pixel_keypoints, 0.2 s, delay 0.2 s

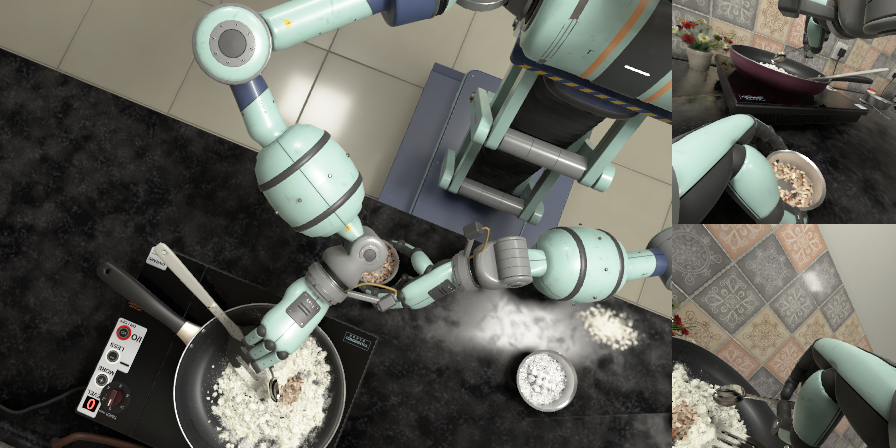R -111 190 928, -59 50 63, -43 47 -77, 0, tips 18 36 107, 19 53 109, 6 43 68, -10 41 61. L 77 70 1088, -64 -34 69, 56 -81 13, 68, tips 16 -7 124, 23 -93 126, 6 -87 125, -10 -41 61. Camera 1111, 0 -17 -99

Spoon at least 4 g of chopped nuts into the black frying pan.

R463640481427684488419696489t501504498i500497498m500500501r500500500 L597604500557531500531590500t500500500i500500500m501500500r500500500
